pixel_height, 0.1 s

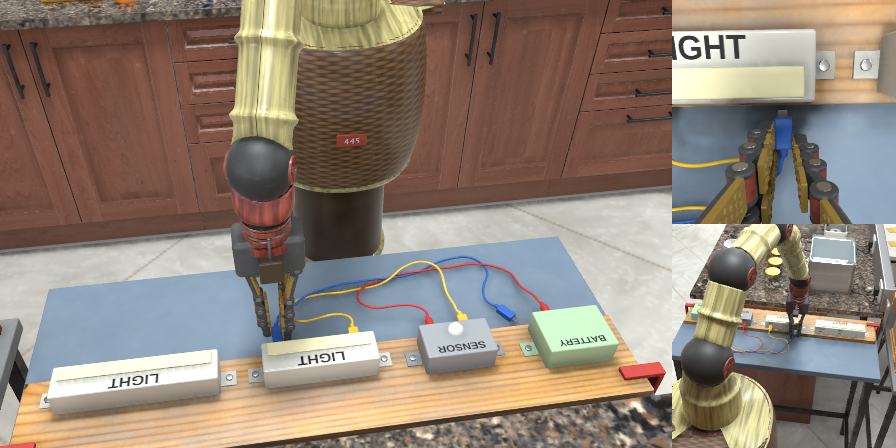R -90 728 633, 0 100 0, -99 0 -17, 13. Base. Camera 777, 0 65 76, 100 0 0

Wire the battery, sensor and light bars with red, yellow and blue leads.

R276326047500500500487 B500500500
